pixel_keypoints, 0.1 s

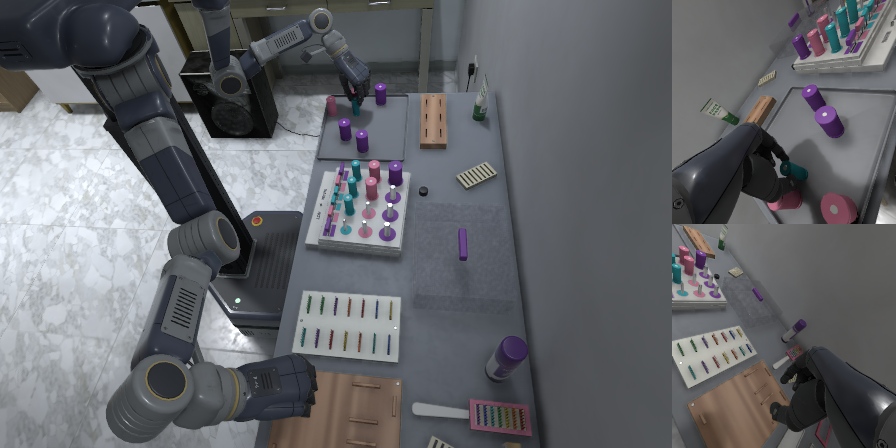R -66 248 614, 12 56 82, 94 -32 8, 17, tips 15 24 124, 15 69 126, 6 44 74, -10 40 66, -21 39 60. L 59 -379 1245, 12 55 82, -76 -48 44, 9, tips 15 -29 125, 15 -63 126, 6 -43 74, -10 -40 66, -22 -39 59. Base. Camera 881, -12 -56 -82

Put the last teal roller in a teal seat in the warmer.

R436712500445750500466739500t500500500i500500500m500500499r500500500l500500500 L515261499515311497521314501t501487496i502513495m500500497r500500497l501499498 B500500500
